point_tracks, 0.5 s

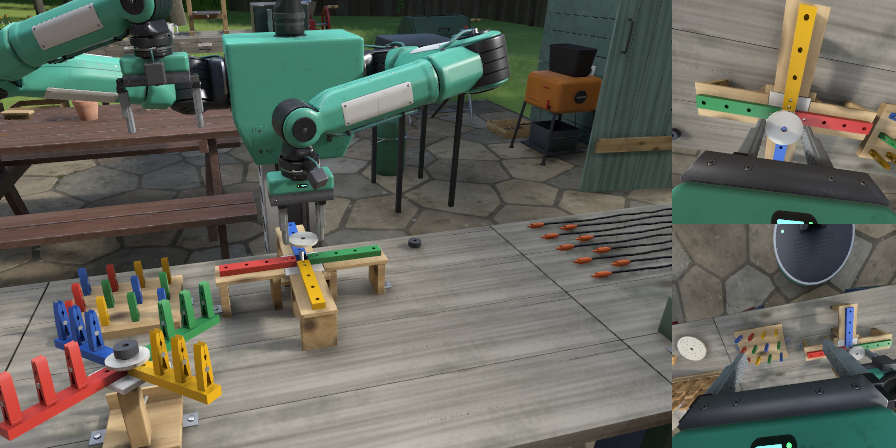R -313 -185 936, 2 89 45, 97 -12 20, 110. L -61 20 934, 2 89 45, -97 12 -19, 53. Base. Camera 566, -1 -90 -44
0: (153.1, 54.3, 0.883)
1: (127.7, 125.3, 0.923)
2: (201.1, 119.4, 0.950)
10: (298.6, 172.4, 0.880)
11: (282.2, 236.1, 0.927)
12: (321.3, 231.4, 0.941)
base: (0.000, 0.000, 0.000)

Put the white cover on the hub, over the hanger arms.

0: (153.8, 54.1, 0.883)
1: (128.4, 125.1, 0.923)
2: (201.8, 119.1, 0.949)
10: (295.8, 177.0, 0.880)
11: (281.9, 240.2, 0.927)
12: (315.7, 236.2, 0.939)
base: (0.000, 0.000, -0.001)
